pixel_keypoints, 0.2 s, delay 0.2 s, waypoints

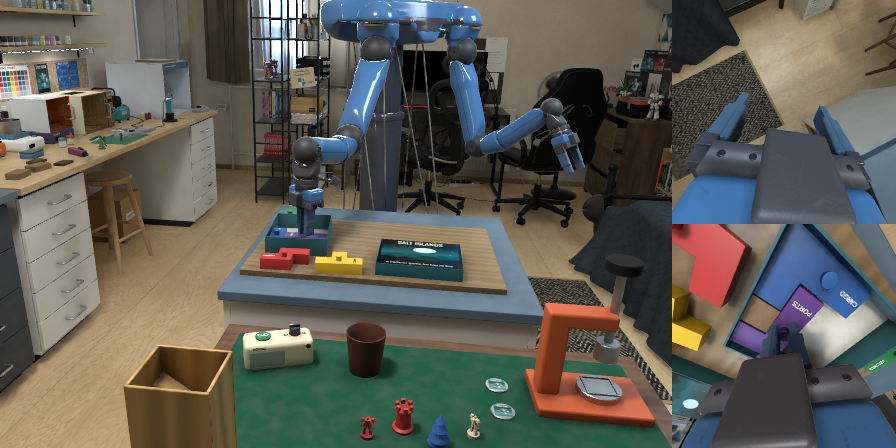R -83 17 1548, -2 95 32, -66 -26 70, 16. L 838 -196 1960, 35 94 -4, -68 23 -70, 94. Base. Camera 592, 2 -94 -33

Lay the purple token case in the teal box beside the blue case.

R469446500474511498464505502 L723368500 B500500500
